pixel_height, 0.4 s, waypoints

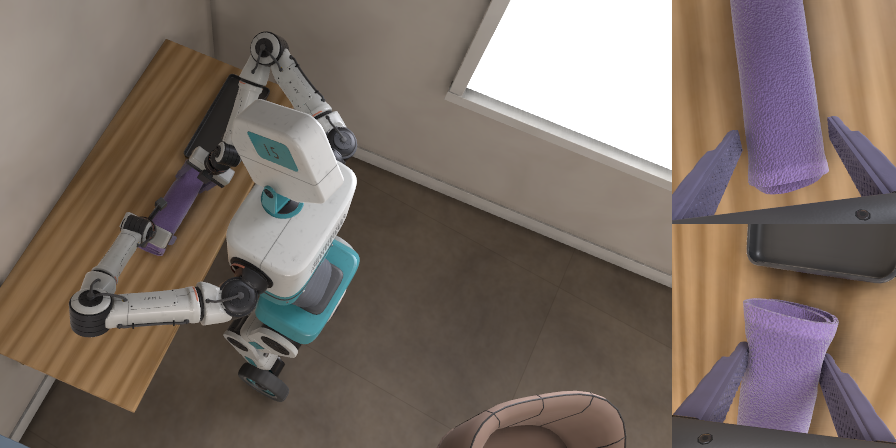R -228 1815 921, -48 87 10, 81 48 -35, 70. L -307 1801 743, 4 93 36, 91 11 -39, 90. Base. Camera 1863, 11 91 40, 99 -12 0

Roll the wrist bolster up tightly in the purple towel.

R190180047497499494490 L158231047522503527500 B500500500
